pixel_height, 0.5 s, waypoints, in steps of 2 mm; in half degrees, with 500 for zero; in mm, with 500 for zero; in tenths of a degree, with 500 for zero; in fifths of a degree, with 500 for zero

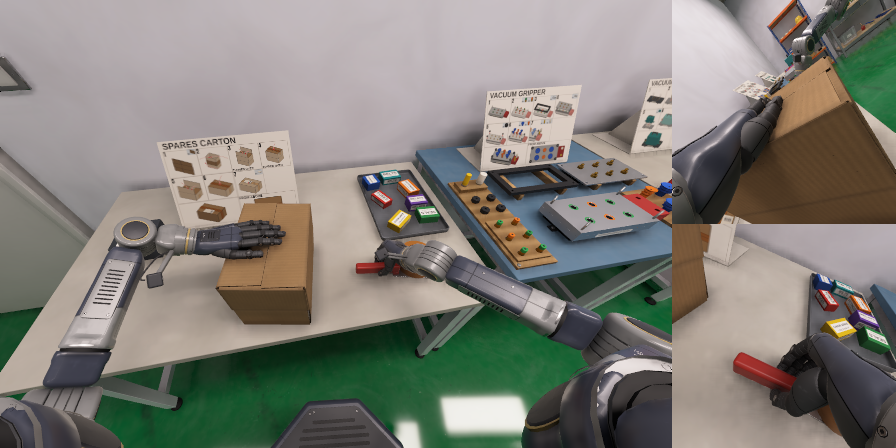R 133 615 397, -27 96 -1, -4 0 100, 24, tips 15 26 124, 21 66 125, 4 65 126, -12 67 122, -28 67 109. L -211 507 348, 44 89 12, -86 46 -22, 29, tips 52 -104 74, 27 -143 97, 5 -153 102, -17 -145 98, -40 -123 85. Base. Head -3 47. Camera 1407, 0 73 68, 100 0 0

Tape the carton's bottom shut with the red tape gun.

R379265396500500500480t501514497i500491498m500493499r500489500l500492500 L253260447500499502498t502501501i499502503m498504504r500500500l500500501 B500500500
